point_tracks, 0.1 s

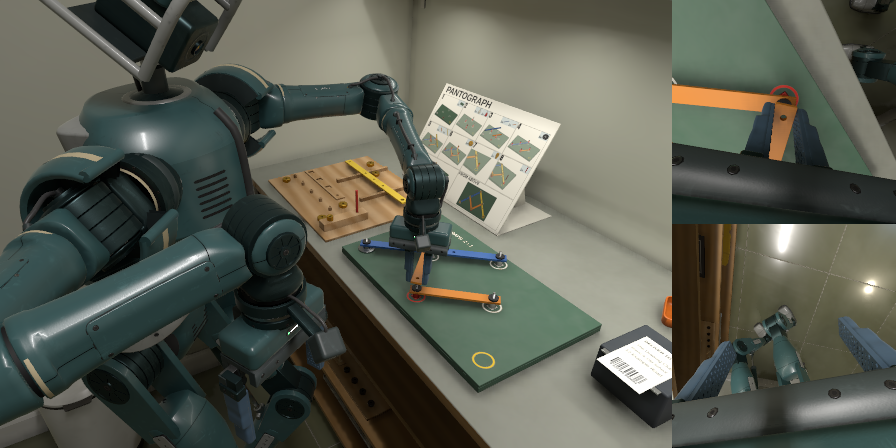R -60 188 554, 2 85 52, -58 44 -69, 110. L 163 104 984, 3 86 51, -94 -16 31, 21. Base. Camera 676, -3 -86 -52
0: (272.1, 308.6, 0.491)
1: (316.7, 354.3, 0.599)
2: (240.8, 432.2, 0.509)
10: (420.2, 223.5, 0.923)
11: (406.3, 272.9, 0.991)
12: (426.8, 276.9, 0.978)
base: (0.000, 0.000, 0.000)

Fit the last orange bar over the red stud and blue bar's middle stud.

10: (420.0, 225.6, 0.925)
11: (411.3, 275.8, 0.990)
12: (421.3, 277.7, 0.983)
